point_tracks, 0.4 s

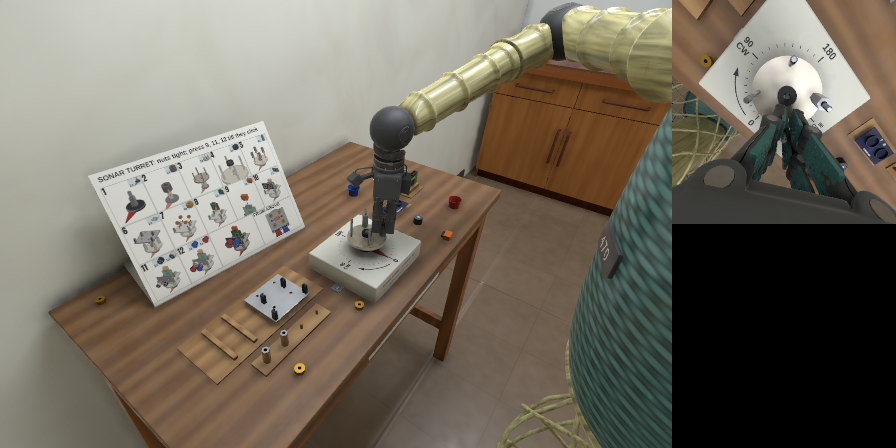R 109 0 898, 0 81 59, 12 -59 80, 8. Base. Camera 648, 0 -81 -59
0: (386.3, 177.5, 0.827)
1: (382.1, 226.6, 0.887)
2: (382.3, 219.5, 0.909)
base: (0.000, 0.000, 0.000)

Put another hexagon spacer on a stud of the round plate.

0: (386.4, 177.5, 0.827)
1: (382.0, 229.3, 0.879)
2: (382.4, 217.0, 0.918)
